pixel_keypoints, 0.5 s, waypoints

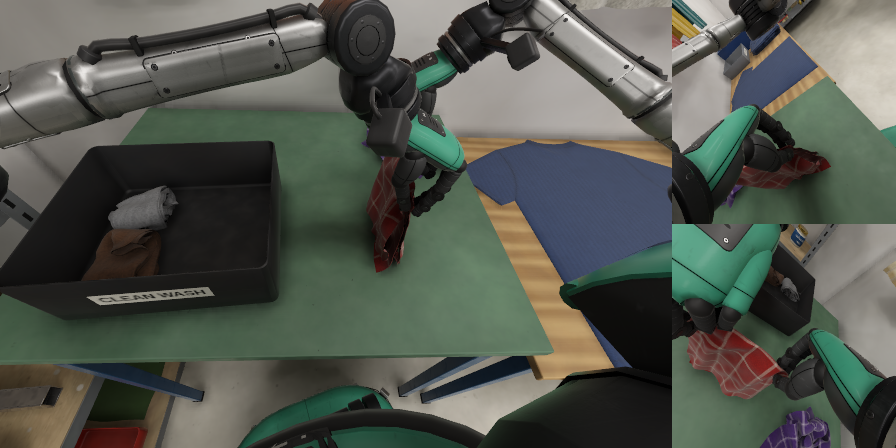R 103 -143 463, -4 62 78, -100 0 -4, 0, tips 16 32 124, 23 47 125, 5 47 125, -10 43 56, -22 42 51. L 109 -28 373, -4 61 79, -100 3 -7, 0, tips 14 -36 124, 24 -50 125, 6 -52 126, -10 -43 56, -22 -42 51. Base. Head -20 46. Camera 1302, 4 -62 -79

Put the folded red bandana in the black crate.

R569236447556359458547359458t500512496i498495498m500495497r500500500l500500500 L604323430565454448580453448t502486496i499504498m499507497r500500500l500500500
